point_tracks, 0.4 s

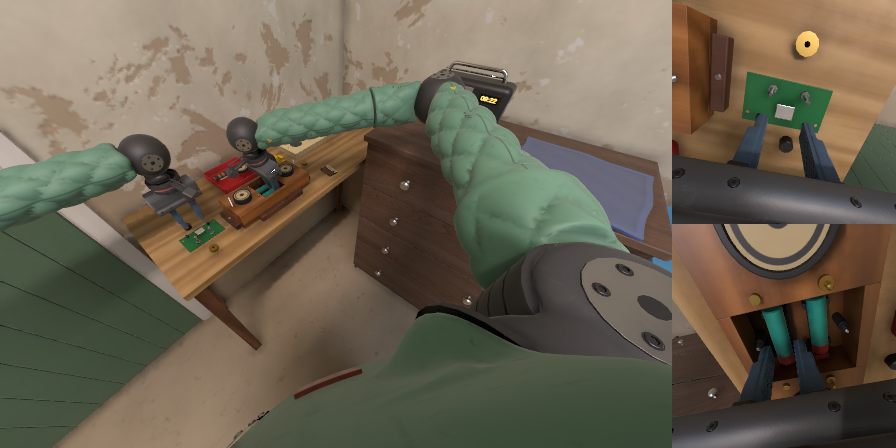R -213 -127 767, 14 51 85, -77 -48 41, 23. L -414 -12 643, 0 65 76, -64 58 -50, 36. Base. Head -28 49. Camera 545, 1 -65 -76
0: (257.9, 159.5, 0.666)
1: (277.1, 188.5, 0.758)
2: (268.7, 183.3, 0.776)
10: (167.5, 186.3, 0.553)
11: (181.4, 224.5, 0.629)
12: (200.2, 213.3, 0.658)
base: (0.000, 0.000, 0.000)
head: (-0.497, 0.848)

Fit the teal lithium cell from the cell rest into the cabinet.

0: (256.3, 154.9, 0.653)
1: (276.0, 184.9, 0.746)
2: (267.5, 179.7, 0.764)
10: (167.5, 186.3, 0.553)
11: (181.3, 224.5, 0.629)
12: (200.2, 213.3, 0.658)
